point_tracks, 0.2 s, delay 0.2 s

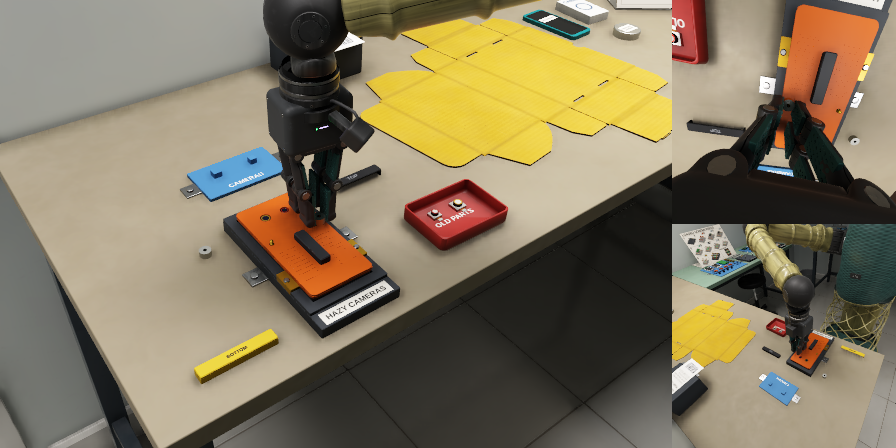R -29 -27 792, -1 77 64, -88 30 -37, 14. Base. Camera 536, 1 -77 -64
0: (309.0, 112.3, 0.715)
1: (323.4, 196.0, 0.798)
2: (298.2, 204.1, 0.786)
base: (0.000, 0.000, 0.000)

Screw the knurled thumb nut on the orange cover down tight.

0: (317.2, 111.9, 0.716)
1: (330.0, 200.0, 0.793)
2: (306.4, 199.4, 0.793)
